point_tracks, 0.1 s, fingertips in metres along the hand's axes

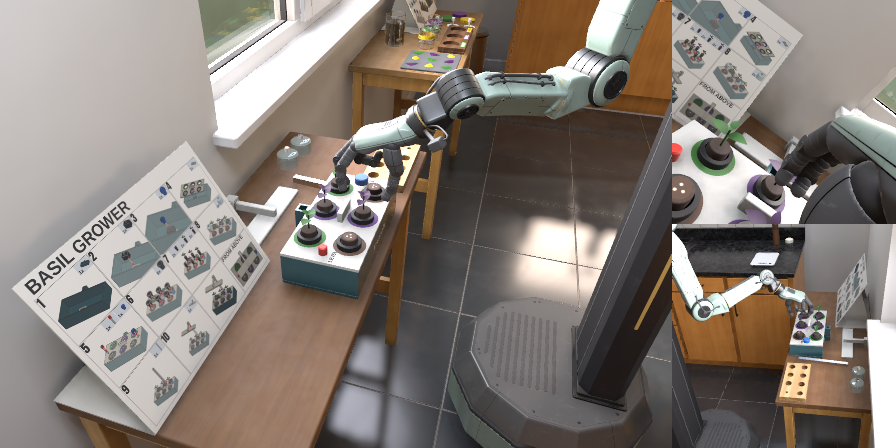R 59 -76 1050, -16 78 61, -94 -30 14, 70, tips 19 12 149, 31 100 150, 8 100 150, -13 48 80. Base. Camera 730, -1 -80 -60
0: (376.5, 133.2, 0.977)
1: (385.6, 192.0, 1.043)
2: (343.4, 179.3, 1.056)
3 thumb: (0.019, 0.012, 0.149)
4 index: (0.031, 0.100, 0.150)
5 middle: (0.008, 0.100, 0.150)
6 ring: (-0.013, 0.048, 0.080)
base: (0.000, 0.000, 0.000)

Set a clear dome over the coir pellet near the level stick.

0: (376.1, 132.8, 0.976)
1: (385.1, 191.6, 1.043)
2: (343.1, 178.9, 1.055)
4 index: (0.031, 0.101, 0.150)
6 ring: (-0.013, 0.048, 0.079)
